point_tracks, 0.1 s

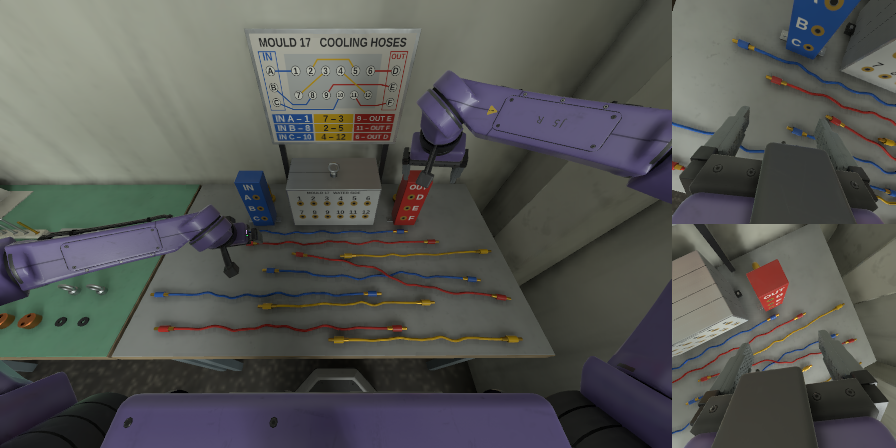R 223 -119 536, 25 30 92, 95 13 -30, 94. L -272 49 641, -8 20 98, 98 -14 11, 94. Base. Head 0 52. Camera 1537, 0 -62 -79
0: (437.0, 141.5, 0.426)
1: (403.7, 171.8, 0.553)
2: (454.6, 174.9, 0.519)
10: (222.8, 233.6, 0.524)
11: (260.4, 237.2, 0.647)
12: (219.4, 243.1, 0.635)
base: (0.000, 0.000, 0.000)
head: (-0.001, 0.907)

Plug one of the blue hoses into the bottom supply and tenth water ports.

0: (435.5, 143.7, 0.431)
1: (411.4, 173.6, 0.553)
2: (444.0, 176.3, 0.531)
10: (222.9, 233.0, 0.528)
11: (252.8, 237.4, 0.649)
12: (226.3, 241.8, 0.640)
head: (0.002, 0.905)
